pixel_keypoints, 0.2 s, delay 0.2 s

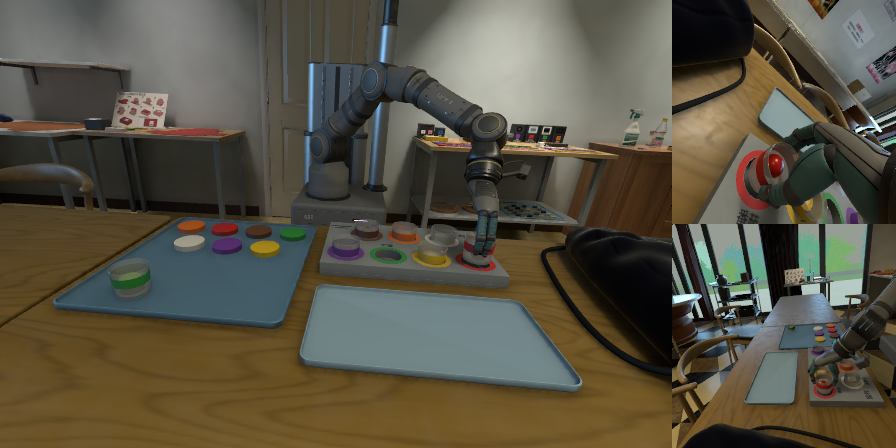R 265 36 591, -5 93 36, -32 32 -89, 45, tips 13 10 105, 20 68 105, 6 68 105. Base. Camera 299, 4 -93 -36

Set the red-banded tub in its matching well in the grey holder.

R654442511639527499641543522t500510499i500495500m500493499 B500500500
